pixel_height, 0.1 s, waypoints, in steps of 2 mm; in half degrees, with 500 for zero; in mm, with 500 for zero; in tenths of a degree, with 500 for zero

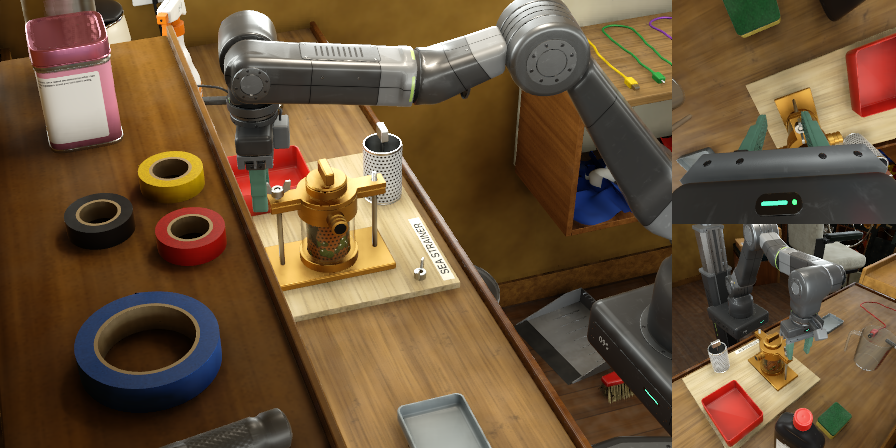R -129 885 1283, 1 100 0, -2 0 100, 49. Base. Camera 1959, -2 59 80, 100 3 0

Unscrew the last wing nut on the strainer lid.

R267197537500500500499 B500500500
